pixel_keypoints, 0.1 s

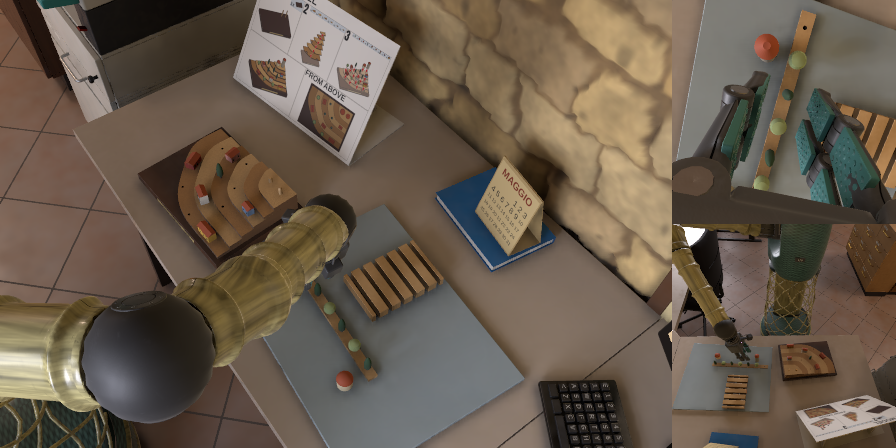R -40 84 1274, -12 38 92, 86 -42 29, 36. Base. Camera 1217, 0 -59 -81

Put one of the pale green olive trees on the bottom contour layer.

R499562488478604489504584489 B500500500
